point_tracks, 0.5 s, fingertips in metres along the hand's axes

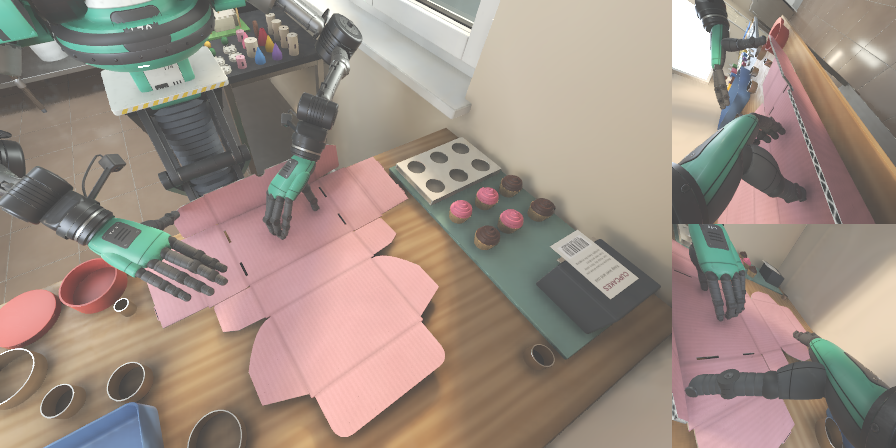R -266 82 528, 24 63 74, 92 9 -38, 96, tips 103 -13 78, 25 138 103, 5 152 103, -17 144 99, -37 120 89. L -87 -14 650, 19 77 62, 77 -50 39, 86, tips 16 5 124, 21 -96 125, 4 -96 125, -13 -97 122, -28 -95 107. Base. Camera 1397, 0 -59 -81
0: (132.9, 227.0, 0.440)
1: (160.3, 264.8, 0.550)
2: (208.4, 274.8, 0.506)
3 thumb: (0.103, -0.013, 0.078)
4 index: (0.025, 0.138, 0.103)
5 middle: (0.005, 0.152, 0.103)
6 ring: (-0.017, 0.144, 0.099)
7 little: (-0.037, 0.120, 0.089)
10: (277.6, 167.8, 0.576)
11: (314.3, 204.8, 0.671)
12: (273.6, 229.3, 0.629)
13 thumb: (0.016, 0.005, 0.124)
14 index: (0.021, -0.096, 0.125)
15 middle: (0.004, -0.096, 0.125)
16 ring: (-0.013, -0.097, 0.122)
17 little: (-0.028, -0.095, 0.107)
base: (0.000, 0.000, 0.000)

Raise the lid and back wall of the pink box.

0: (144.8, 302.4, 0.449)
1: (170.2, 323.3, 0.561)
2: (212.8, 347.2, 0.508)
3 thumb: (0.117, -0.003, 0.056)
4 index: (0.026, 0.140, 0.102)
5 middle: (0.005, 0.153, 0.102)
6 ring: (-0.018, 0.147, 0.095)
7 little: (-0.039, 0.125, 0.084)
10: (267.6, 171.8, 0.616)
11: (308.4, 210.0, 0.691)
12: (268.5, 232.8, 0.651)
13 thumb: (0.015, 0.003, 0.124)
17 little: (-0.028, -0.097, 0.106)
